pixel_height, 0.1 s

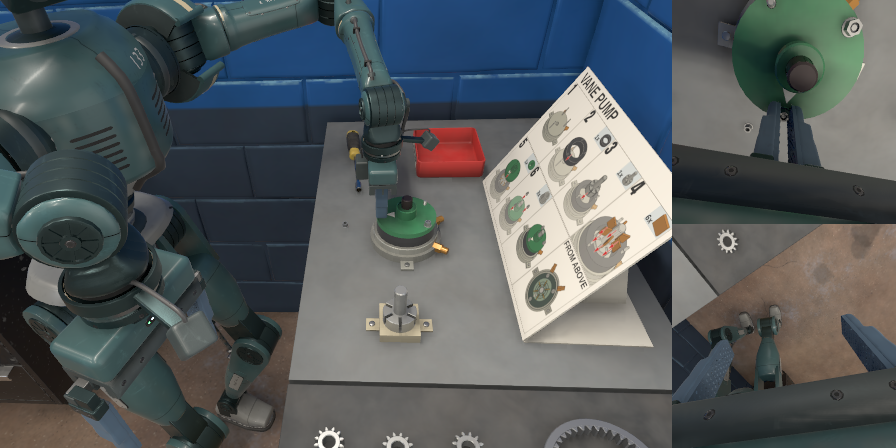R -180 391 235, 0 100 0, -37 0 -93, 110. L 54 558 679, 0 100 -1, -4 -1 -100, 9. Base. Camera 636, -4 66 75, 100 6 0

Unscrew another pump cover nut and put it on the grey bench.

R168379245 L380208077500443500491 B500500500
